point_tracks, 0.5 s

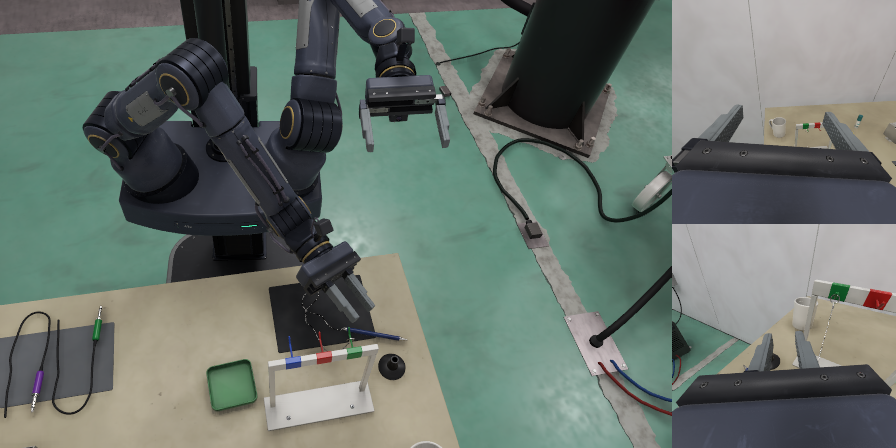R 44 155 1024, 60 76 -25, -74 40 -54, 30. L 115 -133 906, 8 86 -51, -100 6 -4, 110. Camera 1054, 8 -59 -80
0: (319.7, 257.2, 1.054)
1: (368.8, 301.9, 1.037)
2: (349.2, 315.2, 1.010)
10: (396.8, 84.6, 0.967)
11: (366.1, 142.0, 0.903)
12: (446.7, 137.3, 0.909)

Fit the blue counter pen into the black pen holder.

0: (323.5, 265.5, 1.046)
1: (375.2, 300.6, 1.073)
2: (363.3, 318.9, 1.041)
10: (396.8, 84.6, 0.967)
11: (366.3, 142.0, 0.903)
12: (446.8, 137.3, 0.909)
